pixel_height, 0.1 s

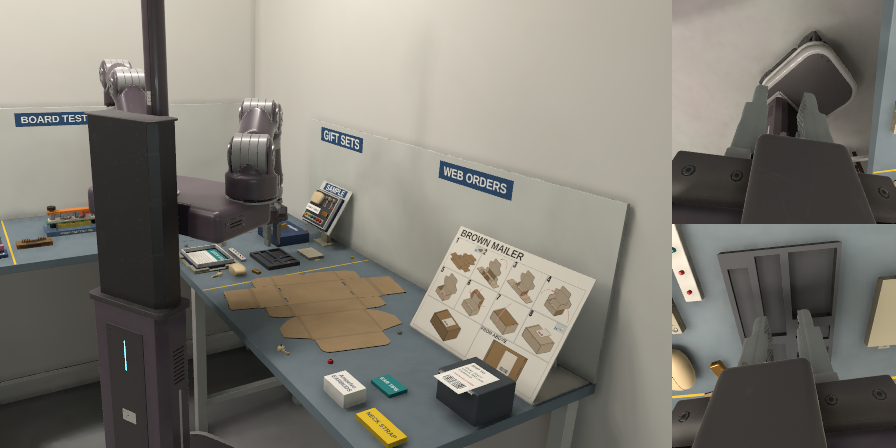R -189 676 1967, 1 100 5, 79 -4 61, 26. L -635 635 1855, 0 100 0, 99 0 14, 30. Base. Camera 742, 1 29 96, 100 -4 0

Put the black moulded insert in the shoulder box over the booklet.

R274241059493511500500 L128234107 B500500500
